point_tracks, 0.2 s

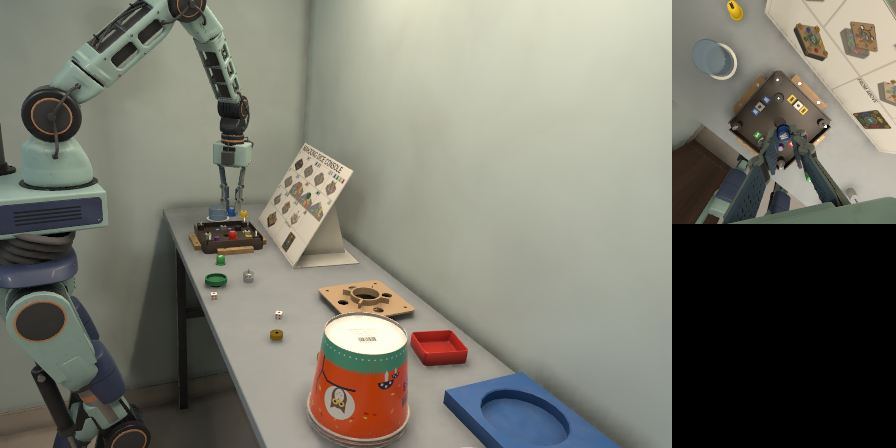R -302 -54 1496, -7 95 31, 99 11 -9, 21. Base. Camera 543, 7 -95 -31
0: (231.4, 163.5, 1.459)
1: (224.0, 203.6, 1.498)
2: (237.7, 205.0, 1.494)
base: (0.000, 0.000, 0.000)

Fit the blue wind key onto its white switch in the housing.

0: (225.4, 162.5, 1.495)
1: (219.0, 202.2, 1.529)
2: (231.4, 202.6, 1.535)
